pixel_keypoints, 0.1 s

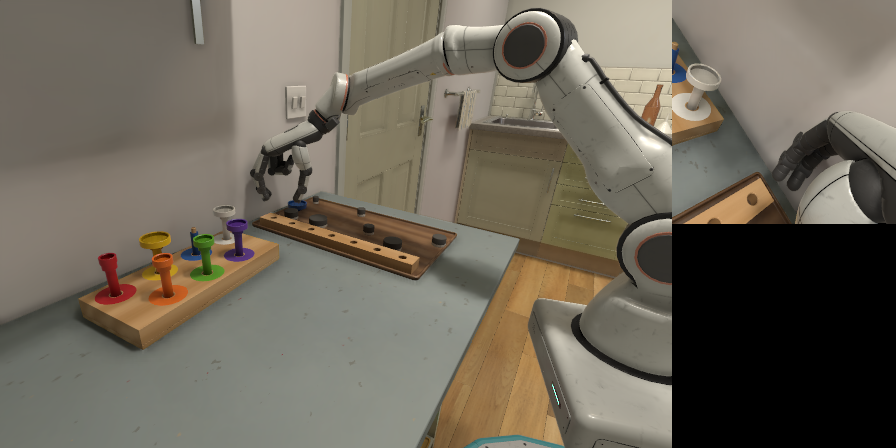R -139 -78 960, -10 92 39, -99 -12 2, 57, tips 21 27 176, 34 106 178, 8 106 178, -14 57 94, -30 55 85. Base. Camera 1248, 3 -92 -39

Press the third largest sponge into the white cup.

R455393537469462535438456535t500500500i500500500m500500500r500501499l500500500 B500500500
